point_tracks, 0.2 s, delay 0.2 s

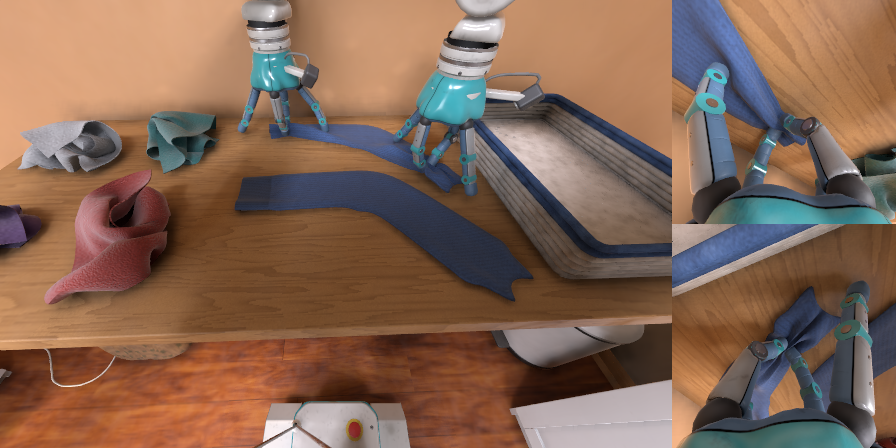R 150 -101 385, 0 66 75, -88 36 -32, 0, tips 0 -4 124, 82 0 119, 0 10 124, -82 0 119. L -97 -183 460, 1 67 75, 1 75 -67, 0, tips 0 3 123, 76 0 121, 0 -11 123, -82 0 119. Base. Head 0 48. Camera 233, 0 -67 -74
0: (457.5, 76.4, 0.295)
1: (433.3, 158.5, 0.388)
2: (423.8, 161.9, 0.382)
3: (0.000, -0.004, 0.124)
4: (0.082, 0.000, 0.119)
5: (0.000, 0.010, 0.124)
6: (-0.082, 0.000, 0.119)
10: (271.4, 52.4, 0.371)
11: (283.7, 129.9, 0.453)
12: (285.1, 124.8, 0.467)
13: (0.000, 0.003, 0.123)
14: (0.076, 0.000, 0.121)
15: (0.000, -0.011, 0.123)
16: (-0.082, 0.000, 0.119)
base: (0.000, 0.000, 0.000)
head: (0.001, 0.838)

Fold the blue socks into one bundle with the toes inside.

0: (458.6, 73.2, 0.292)
1: (434.0, 156.8, 0.385)
2: (424.6, 160.2, 0.379)
3: (0.000, 0.031, 0.090)
4: (0.085, 0.000, 0.117)
5: (0.000, -0.035, 0.073)
6: (-0.085, 0.000, 0.117)
10: (271.0, 49.9, 0.368)
11: (283.4, 128.4, 0.450)
12: (284.8, 123.4, 0.464)
13: (0.000, -0.031, 0.090)
14: (0.075, 0.000, 0.122)
15: (0.000, 0.033, 0.075)
16: (-0.085, 0.000, 0.117)
base: (0.000, 0.000, -0.001)
head: (0.002, 0.838)
